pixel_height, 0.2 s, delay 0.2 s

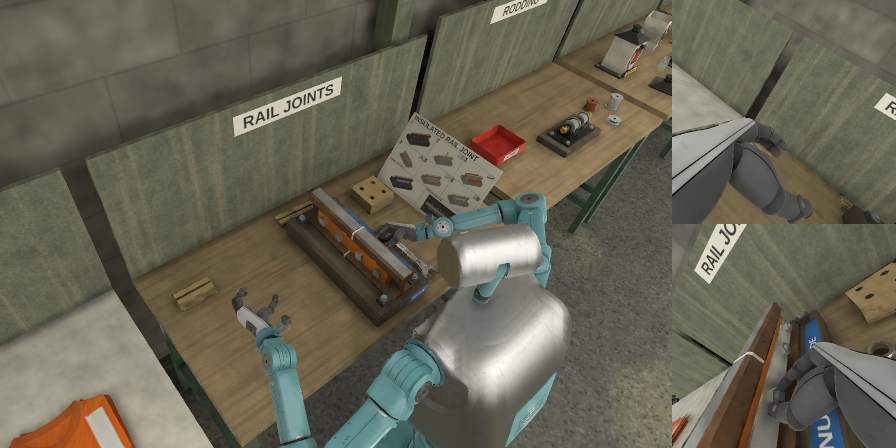R 236 1214 1031, -75 18 -63, -58 27 77, 9, tips 13 29 124, 16 61 125, 6 45 63. L -120 1148 765, 16 26 95, 99 0 -17, 72, tips 15 -3 125, 24 -90 125, 6 -90 125. Base. Camera 1329, 6 74 67, 100 -8 0

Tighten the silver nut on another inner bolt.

R377243114481500483491t508533486i506469484m500500500 L259294181t500500500i500500500m500500500 B500500500
